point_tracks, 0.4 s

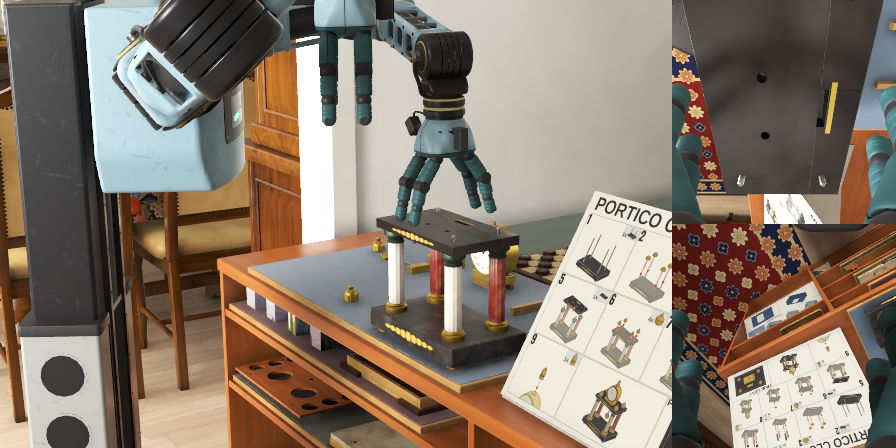R 12 -133 1237, 2 97 25, 1 -25 97, 112, tips 19 -66 131, 19 66 131, -19 66 131, -19 -66 131. L 159 -23 1626, 4 97 23, 87 -14 47, 112, tips 18 67 131, 19 -65 131, -19 -66 131, -19 67 131. Base. Camera 603, -2 -97 -25
0: (343.7, -7.8, 1.208)
1: (345.7, 112.0, 1.174)
2: (346.1, 94.7, 1.301)
3: (0.019, -0.066, 0.131)
4: (0.019, 0.066, 0.131)
5: (-0.019, 0.066, 0.131)
6: (-0.019, -0.066, 0.131)
10: (443.4, 125.4, 1.598)
11: (481.2, 201.2, 1.657)
12: (406.2, 213.8, 1.596)
13: (0.018, 0.067, 0.131)
14: (0.019, -0.065, 0.131)
15: (-0.019, -0.066, 0.131)
16: (-0.019, 0.067, 0.131)
base: (0.000, 0.000, 0.000)

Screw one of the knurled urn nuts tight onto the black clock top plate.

0: (344.0, -7.8, 1.208)
1: (345.9, 112.1, 1.174)
2: (346.3, 94.7, 1.301)
10: (441.9, 120.4, 1.599)
11: (479.6, 196.4, 1.658)
12: (404.6, 208.6, 1.597)
13: (0.018, 0.061, 0.131)
14: (0.019, -0.060, 0.131)
15: (-0.019, -0.060, 0.131)
16: (-0.019, 0.061, 0.131)
